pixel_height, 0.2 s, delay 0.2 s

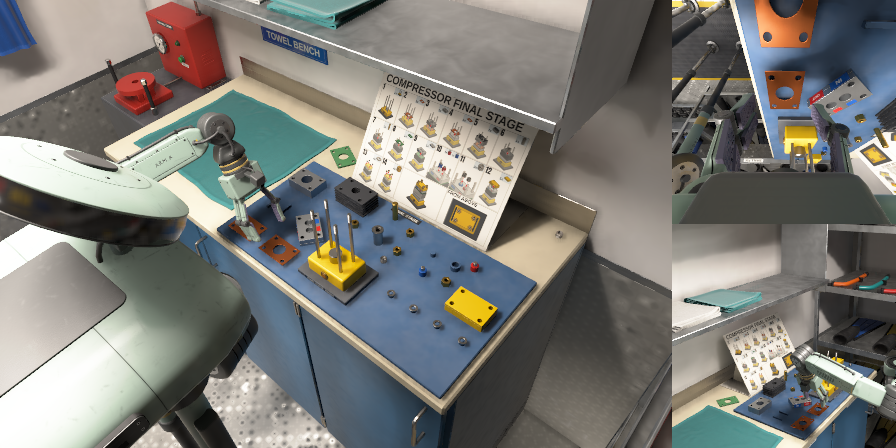R -233 825 849, 30 91 -29, 69 0 72, 71. Base. Camera 912, -6 70 71, 100 9 0

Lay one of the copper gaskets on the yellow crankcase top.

R267231065500500500500
